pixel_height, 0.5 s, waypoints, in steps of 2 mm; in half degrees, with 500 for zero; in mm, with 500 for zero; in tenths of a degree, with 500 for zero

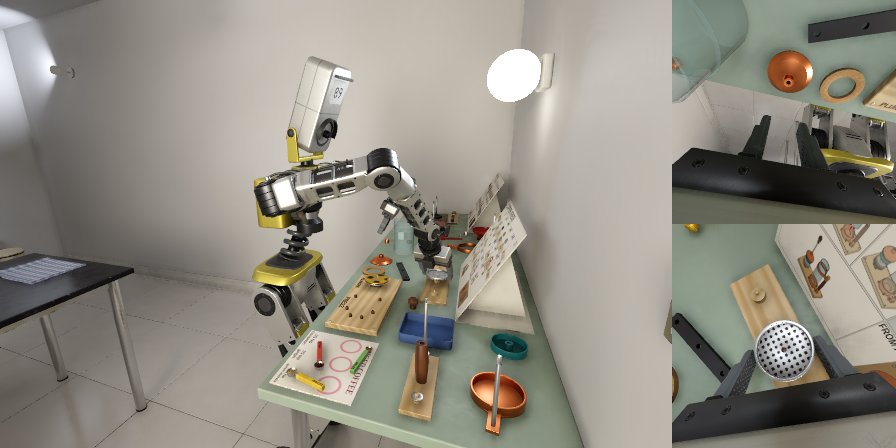R 325 470 1054, 30 86 40, 80 0 -60, 80. L 170 374 1293, -42 89 17, -38 0 -93, 37. Base. Camera 1314, -1 26 97, 100 5 0

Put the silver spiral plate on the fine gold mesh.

R417258452500459500490 L381228470 B500500500
